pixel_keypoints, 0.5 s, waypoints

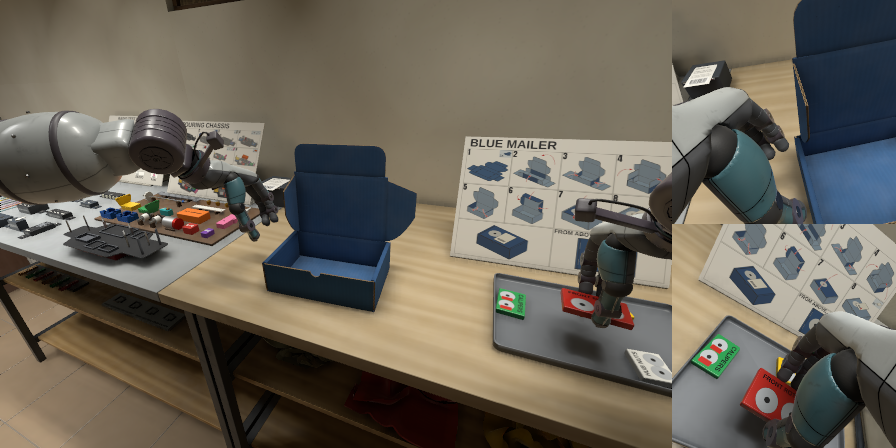R 401 115 491, 4 90 44, 45 -41 79, 48, tips 21 20 153, 30 89 154, 6 89 155. L -163 -1 701, 41 86 30, -22 41 -89, 64, tips 21 -16 153, 30 -101 155, 6 -101 155. Base. Camera 1279, -4 -90 -43

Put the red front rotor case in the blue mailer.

R741473532726594536711564519t500506500i500497500m500498499 L399425502418510506433489497t500500500i500499500m500500500 B500500500
